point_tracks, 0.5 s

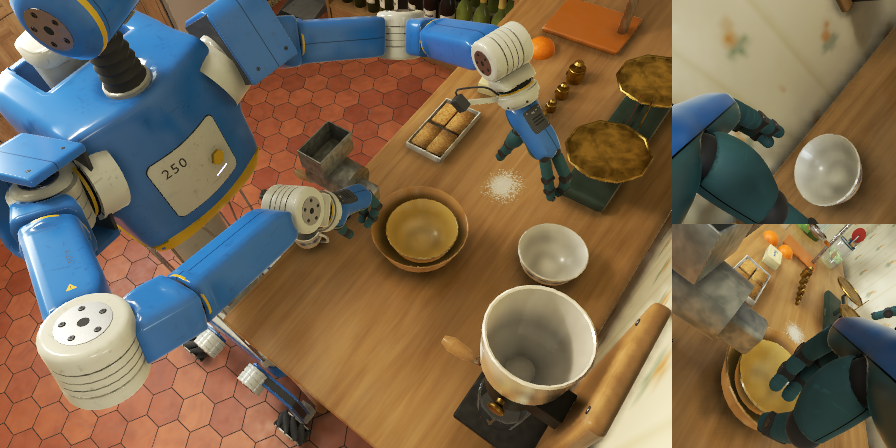R 38 3 957, 17 51 84, 74 -63 23, 21, tips 14 28 124, 21 65 125, 4 65 125. L 335 -88 908, 14 54 83, -60 -62 50, 96, tips 15 12 123, 21 -106 124, 4 -106 125. Camera 989, -14 -54 -83
0: (345.2, 187.5, 0.856)
1: (347.2, 231.7, 0.952)
2: (363.5, 217.5, 0.962)
3: (0.014, 0.028, 0.124)
4: (0.021, 0.065, 0.125)
5: (0.004, 0.065, 0.125)
10: (538.8, 125.0, 0.808)
11: (500.4, 154.6, 0.937)
12: (552.6, 192.2, 0.878)
13: (0.015, 0.012, 0.123)
14: (0.021, -0.106, 0.124)
15: (0.004, -0.106, 0.125)

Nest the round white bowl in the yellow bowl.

0: (321.4, 185.2, 0.842)
1: (325.6, 230.2, 0.938)
2: (342.1, 216.1, 0.948)
3: (0.013, 0.028, 0.124)
4: (0.021, 0.064, 0.125)
10: (562.5, 181.4, 0.846)
11: (526.5, 201.0, 0.976)
12: (571.8, 244.3, 0.913)
